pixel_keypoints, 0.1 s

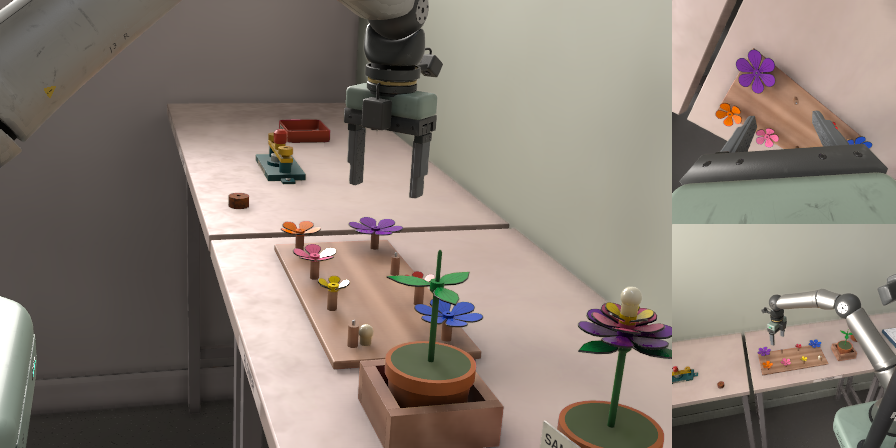R 66 -56 1205, -4 95 32, 83 21 -51, 81. Camera 1312, 4 -95 -32

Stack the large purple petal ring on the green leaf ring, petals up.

R549315541515435540576456539
